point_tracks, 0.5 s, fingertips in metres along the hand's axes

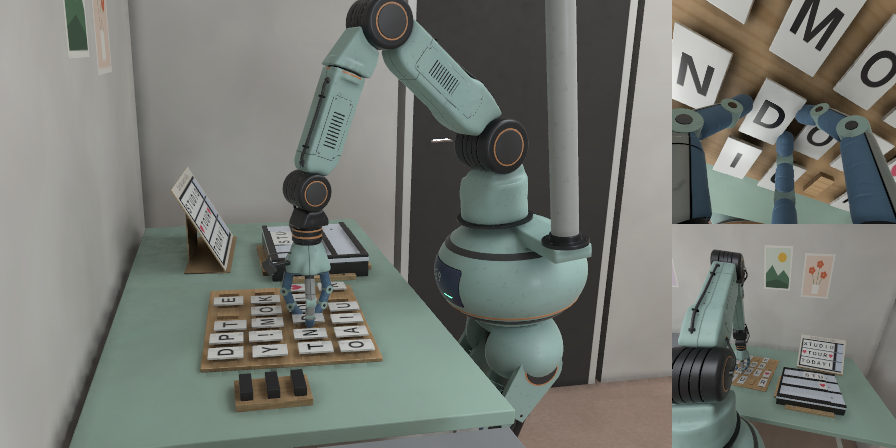R -57 178 1326, 0 97 26, -14 -25 96, 38, tips 0 -41 146, 16 12 147, -17 11 147. Base. Camera 541, 0 -97 -26
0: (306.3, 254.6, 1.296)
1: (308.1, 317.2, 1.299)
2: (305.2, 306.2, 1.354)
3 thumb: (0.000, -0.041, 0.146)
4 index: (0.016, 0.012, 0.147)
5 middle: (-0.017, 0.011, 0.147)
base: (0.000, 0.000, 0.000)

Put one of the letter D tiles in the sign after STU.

0: (303.2, 214.6, 1.319)
1: (304.6, 275.0, 1.329)
2: (302.6, 268.2, 1.370)
3 thumb: (0.000, -0.033, 0.145)
4 index: (0.017, 0.009, 0.147)
5 middle: (-0.016, 0.006, 0.146)
